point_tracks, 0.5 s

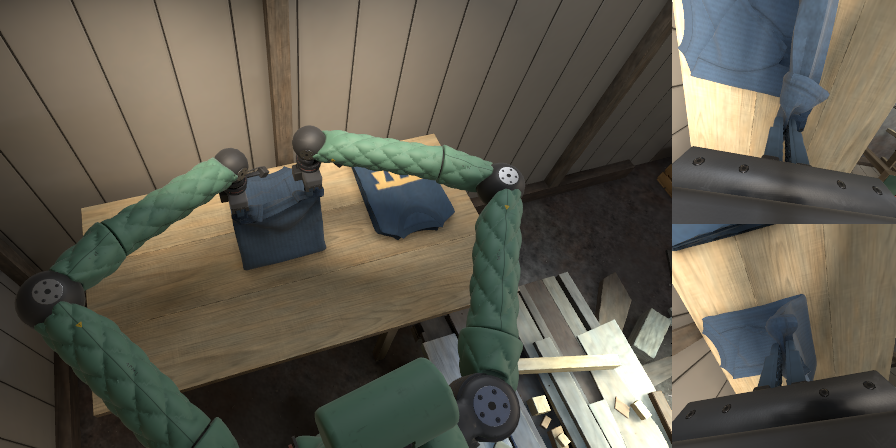R -80 -99 1431, -6 53 85, 29 82 -49, 7. L -277 -38 1405, -6 53 85, 29 82 -49, 5. Base. Camera 1430, 5 -52 -85
0: (308.0, 163.5, 1.330)
1: (306.3, 185.7, 1.438)
2: (308.8, 193.0, 1.425)
10: (233.9, 185.3, 1.303)
11: (239.8, 213.5, 1.399)
12: (238.1, 206.5, 1.411)
base: (0.000, 0.000, 0.000)

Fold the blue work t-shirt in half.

0: (302.6, 154.7, 1.383)
1: (301.5, 176.8, 1.491)
2: (303.7, 183.4, 1.479)
10: (231.5, 176.7, 1.351)
11: (237.1, 203.7, 1.448)
12: (235.8, 198.3, 1.458)
